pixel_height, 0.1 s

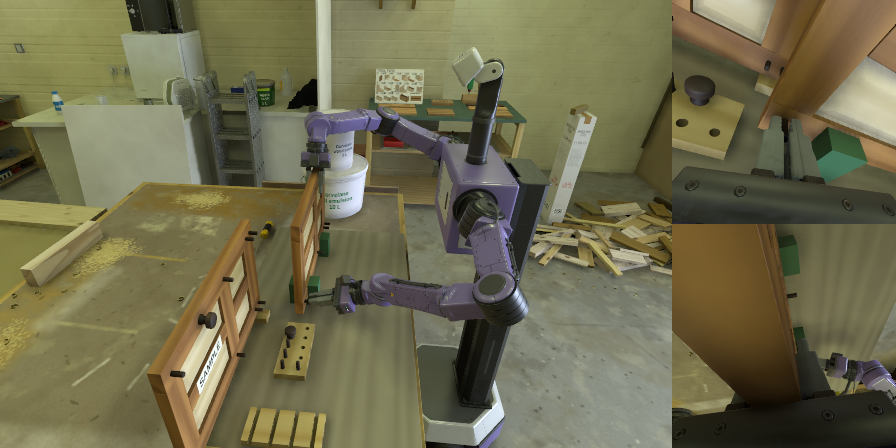R -71 582 1208, -5 92 -38, 99 1 -10, 28. L -63 783 887, -92 34 19, 10 -26 96, 9. Base. Camera 866, 0 51 86, 100 0 0

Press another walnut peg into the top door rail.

R313192271499500499490 L309299081500500500491
